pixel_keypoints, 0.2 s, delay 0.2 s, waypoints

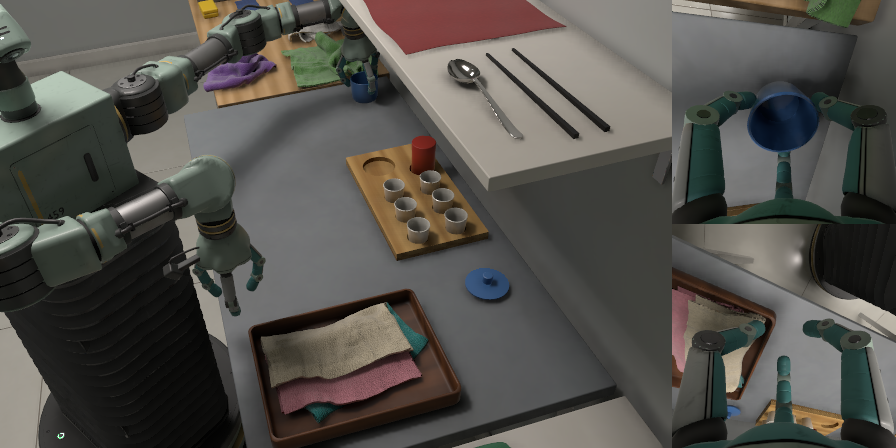R -174 119 1088, 6 76 65, -17 -63 76, 50, tips 0 -33 147, 29 16 146, -29 17 146. L 78 -395 1764, 17 66 73, 61 -65 44, 71, tips 0 42 147, 38 -21 147, -40 -23 146. Base. Camera 899, -6 -76 -65

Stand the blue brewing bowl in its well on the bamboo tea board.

R385526499399628498397580501t500500500i500500500m500500500 L521226498536271496519294500t500491498i490506498m512506498 B500500500
